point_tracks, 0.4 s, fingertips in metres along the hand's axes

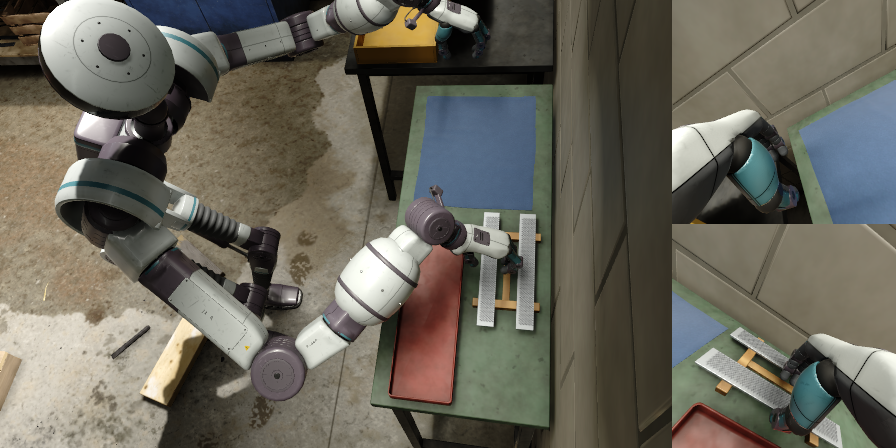R 360 89 1421, 23 50 84, 96 3 -28, 50, tips 22 23 153, 30 94 154, 6 94 154. L 335 -460 1617, 21 49 84, -97 5 22, 54, tips 21 -21 153, 30 -95 155, 6 -95 154. Base. Camera 2190, -21 -49 -85
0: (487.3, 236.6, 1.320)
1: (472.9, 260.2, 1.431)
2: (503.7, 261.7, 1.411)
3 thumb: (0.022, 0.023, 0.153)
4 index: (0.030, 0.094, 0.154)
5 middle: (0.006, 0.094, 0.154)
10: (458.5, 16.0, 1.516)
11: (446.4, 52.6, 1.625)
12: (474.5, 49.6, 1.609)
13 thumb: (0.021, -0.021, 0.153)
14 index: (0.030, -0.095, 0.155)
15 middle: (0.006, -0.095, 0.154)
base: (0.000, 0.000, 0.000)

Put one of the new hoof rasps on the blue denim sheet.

0: (487.2, 240.9, 1.340)
1: (476.0, 264.0, 1.448)
2: (500.4, 265.3, 1.433)
3 thumb: (0.022, 0.031, 0.153)
4 index: (0.030, 0.086, 0.154)
5 middle: (0.006, 0.087, 0.154)
10: (458.5, 16.0, 1.516)
11: (446.4, 52.6, 1.625)
12: (474.6, 49.6, 1.609)
13 thumb: (0.022, -0.021, 0.153)
14 index: (0.030, -0.094, 0.155)
15 middle: (0.006, -0.095, 0.155)
